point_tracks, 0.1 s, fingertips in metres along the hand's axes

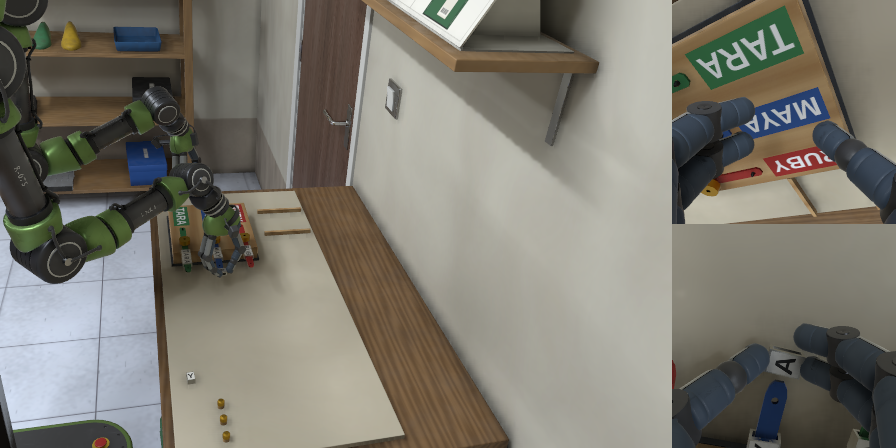R -267 104 1518, -3 95 31, -81 16 -57, 16, tips 0 -18 146, 12 14 146, -12 17 147. L -389 -113 1730, 11 92 39, 24 -40 88, 35, tips 0 26 146, 12 -26 147, -12 -25 146. Base. Camera 957, 10 -86 -51
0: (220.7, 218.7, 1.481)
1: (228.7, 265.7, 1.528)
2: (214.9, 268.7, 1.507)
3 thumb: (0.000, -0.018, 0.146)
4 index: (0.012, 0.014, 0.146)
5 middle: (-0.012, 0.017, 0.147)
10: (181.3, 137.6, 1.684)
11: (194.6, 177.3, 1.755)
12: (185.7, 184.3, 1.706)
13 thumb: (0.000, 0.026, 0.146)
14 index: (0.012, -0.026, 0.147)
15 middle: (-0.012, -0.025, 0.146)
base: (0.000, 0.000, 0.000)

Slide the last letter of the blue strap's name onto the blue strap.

0: (219.4, 217.7, 1.490)
1: (224.7, 265.0, 1.533)
2: (216.9, 266.8, 1.521)
3 thumb: (0.000, -0.014, 0.145)
5 middle: (-0.012, 0.010, 0.145)
10: (181.3, 137.6, 1.684)
11: (194.7, 177.3, 1.755)
12: (185.7, 184.4, 1.706)
13 thumb: (0.000, 0.027, 0.146)
15 middle: (-0.012, -0.026, 0.147)
